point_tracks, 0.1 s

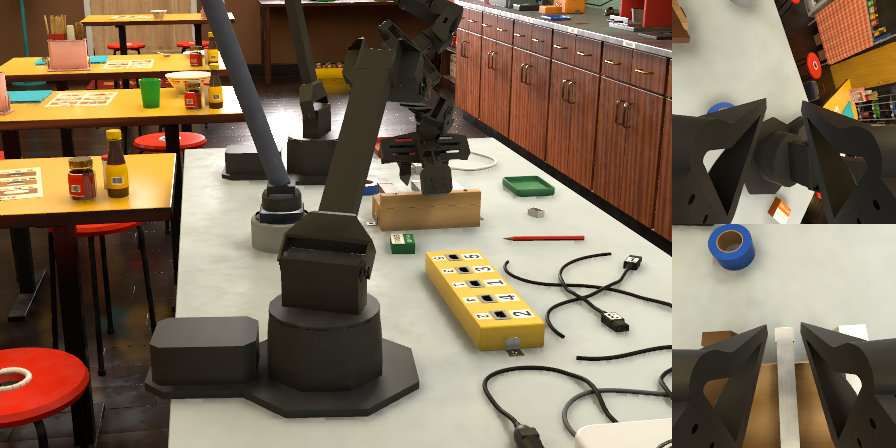R 144 -77 1658, -7 55 83, 99 -6 12, 30. L 71 -264 1749, -75 64 -14, -66 -74 12, 32. Camera 1270, -1 -96 -29
0: (425.9, 137.6, 1.558)
1: (401.9, 180.7, 1.655)
2: (429.5, 179.2, 1.661)
10: (419.8, 43.1, 1.766)
11: (363.6, 72.5, 1.752)
12: (382.0, 92.5, 1.746)

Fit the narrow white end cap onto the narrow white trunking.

0: (426.5, 140.2, 1.557)
1: (402.4, 183.8, 1.653)
2: (430.0, 182.4, 1.659)
10: (419.8, 43.0, 1.766)
11: (363.6, 72.5, 1.752)
12: (382.0, 92.5, 1.746)
